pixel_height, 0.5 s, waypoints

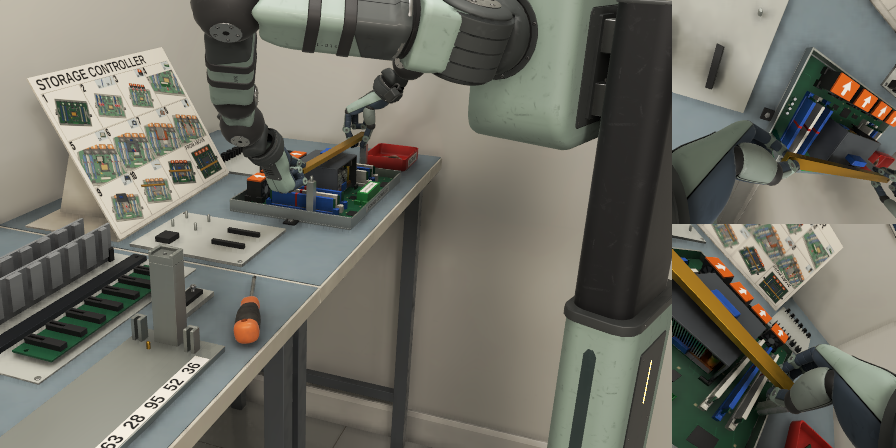R 58 400 1538, -2 100 -1, -90 -1 43, 6, tips 13 30 104, 20 49 106, 5 49 106, -8 34 56. L -54 387 1293, 56 9 82, 2 -100 9, 0, tips 13 -35 104, 13 -51 105, 6 -38 53, -8 -36 48. Base. Camera 481, 1 36 93, 100 -2 0

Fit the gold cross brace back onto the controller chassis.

R358142079500499500498t500501500i499498500m500501500r500500500 L300168092500500501501t501496499i501506498m500500500r500501500 B500500500
